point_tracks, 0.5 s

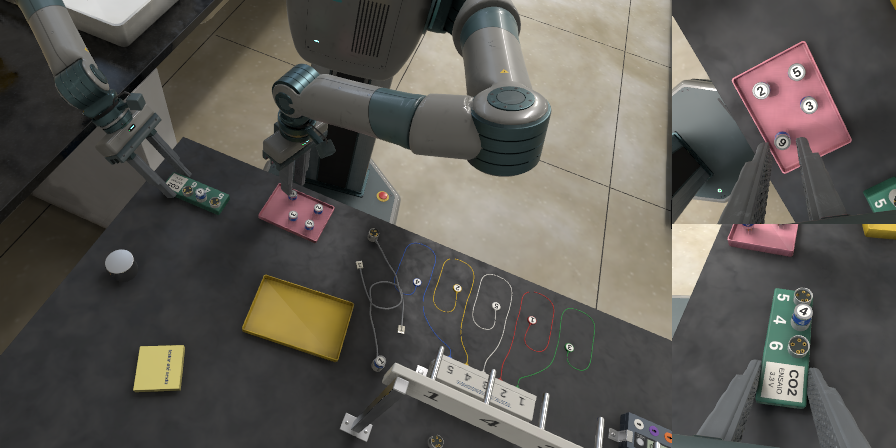R -349 -91 1013, 46 64 61, -38 77 -52, 49. L -92 -87 990, -12 52 85, -67 59 -45, 27. Base. Camera 874, 12 -52 -85
0: (135.9, 140.3, 0.940)
1: (184.3, 170.3, 1.031)
2: (166.6, 193.0, 0.996)
10: (294.5, 145.3, 0.889)
11: (284.2, 188.4, 0.980)
12: (300.0, 176.3, 1.001)
base: (0.000, 0.000, 0.000)

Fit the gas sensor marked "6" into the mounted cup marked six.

0: (136.2, 141.2, 0.943)
1: (183.2, 172.6, 1.031)
2: (168.1, 192.0, 1.001)
10: (294.4, 147.1, 0.894)
11: (284.2, 189.9, 0.986)
12: (300.0, 177.7, 1.007)
